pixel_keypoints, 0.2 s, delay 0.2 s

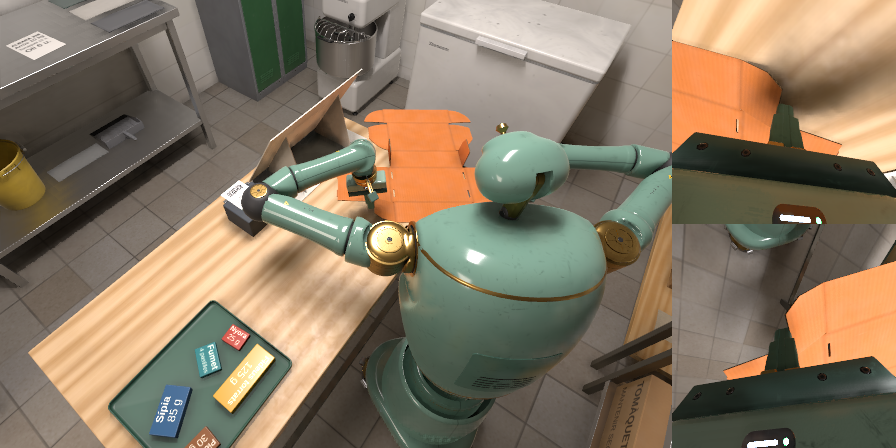R 510 -60 1128, -21 57 79, -98 -14 -16, 0. L 107 -61 1127, 20 57 80, -98 11 17, 0. Base. Camera 911, 0 -59 -81

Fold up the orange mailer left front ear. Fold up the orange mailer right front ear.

R688426489660464487653460481 L529425489540463485547460482
